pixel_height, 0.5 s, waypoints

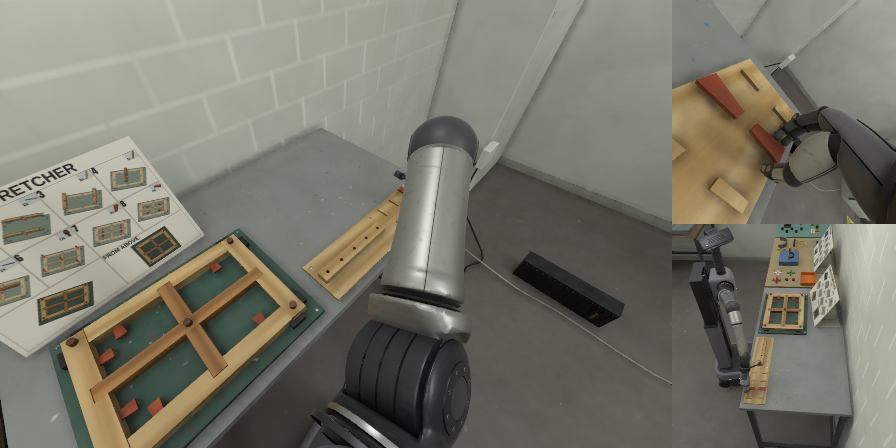R 289 573 601, 0 100 0, 70 0 72, 31, tips 12 17 104, 21 61 106, 5 61 105, -9 34 56. Base. Head -56 48. Camera 589, 0 75 67, 100 0 0

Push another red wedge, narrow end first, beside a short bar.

R427202016500500500491t500504500i499493499m500495500r500500500 B500500500
